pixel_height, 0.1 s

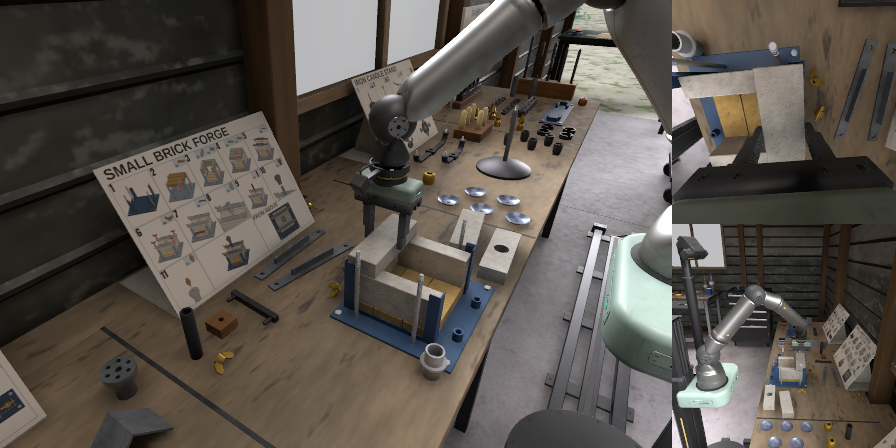R 93 428 661, 0 100 1, -83 0 55, 56. Base. Camera 556, 0 52 86, 100 0 0

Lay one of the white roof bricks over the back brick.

R384236127501500499510 B500500500
